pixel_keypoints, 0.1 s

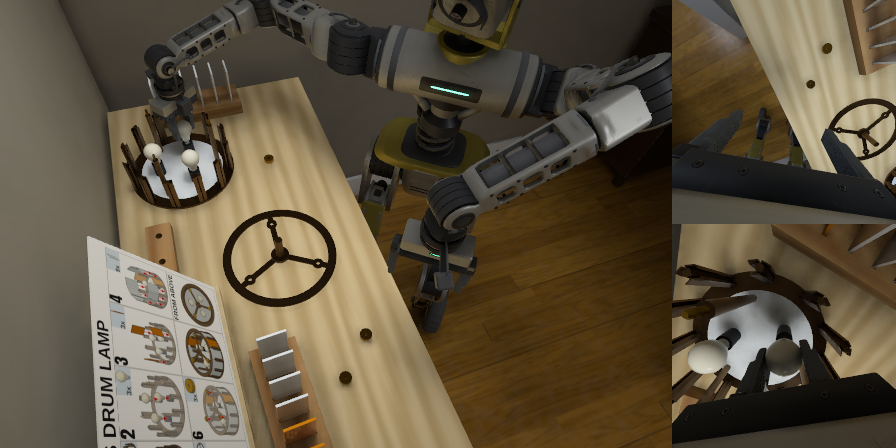R -404 -249 1233, -3 58 81, 52 -68 51, 43. L 159 92 831, -4 58 81, -95 -27 15, 110. Base. Camera 969, 4 -58 -81

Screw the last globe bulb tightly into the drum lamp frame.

R337306504341369505355352501 L602519500 B500500500
